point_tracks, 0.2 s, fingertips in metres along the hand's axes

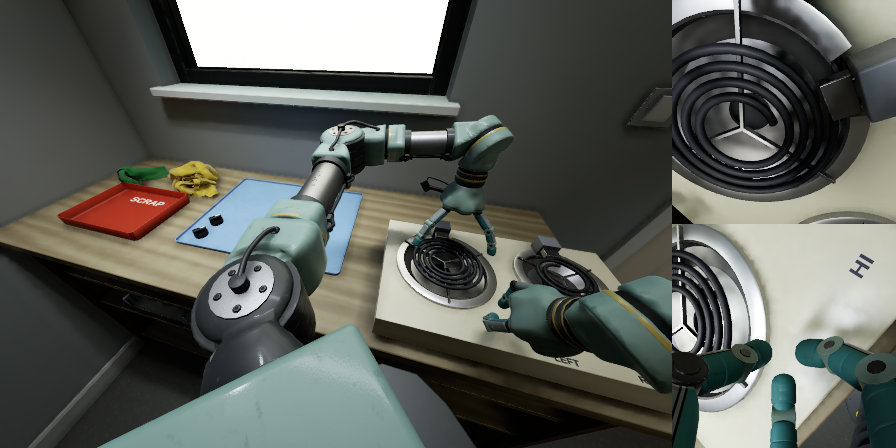R 313 169 415, 15 32 94, -22 93 -28, 20, tips 0 -18 147, 16 9 147, -15 9 147. L 289 33 577, -2 83 56, 18 -55 82, 142, tips 0 97 137, 84 -48 137, -84 -48 137. Base. Head 64 40. Camera 1528, 0 -76 -65
0: (553.1, 319.3, 0.303)
1: (504.1, 302.8, 0.421)
2: (503.8, 325.2, 0.410)
3 thumb: (0.000, -0.018, 0.147)
4 index: (0.016, 0.009, 0.147)
5 middle: (-0.015, 0.009, 0.147)
10: (462.9, 193.7, 0.510)
11: (440.7, 218.8, 0.643)
12: (455.2, 256.8, 0.511)
13 thumb: (0.000, 0.097, 0.137)
14 index: (0.084, -0.048, 0.137)
15 middle: (-0.084, -0.048, 0.137)
base: (0.000, 0.000, 0.000)
head: (1.116, 0.698)

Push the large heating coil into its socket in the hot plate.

0: (508.7, 301.6, 0.331)
1: (473.9, 290.4, 0.449)
2: (472.8, 311.1, 0.438)
3 thumb: (0.000, -0.018, 0.146)
10: (460.0, 195.6, 0.527)
11: (441.0, 220.5, 0.659)
12: (449.7, 256.2, 0.528)
15 middle: (-0.083, -0.048, 0.137)
